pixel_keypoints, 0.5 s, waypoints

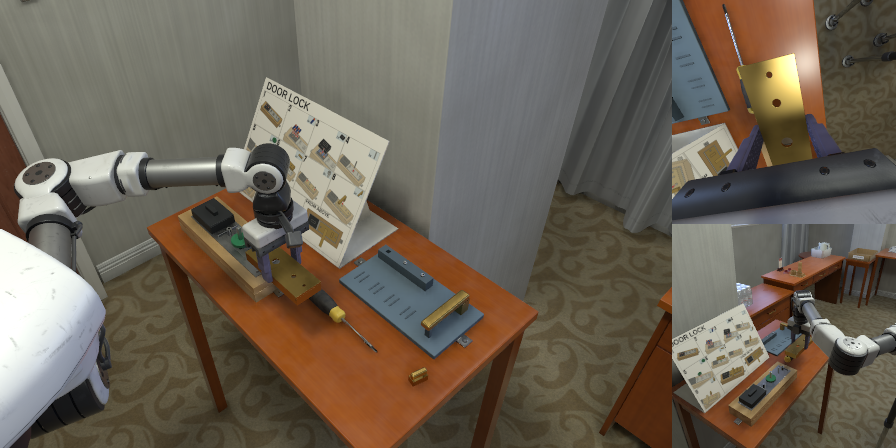R -103 80 1031, 4 76 65, -75 45 -48, 58. Base. Camera 865, -4 -76 -65

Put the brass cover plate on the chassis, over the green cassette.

R395424616417483605391504613 B500500500
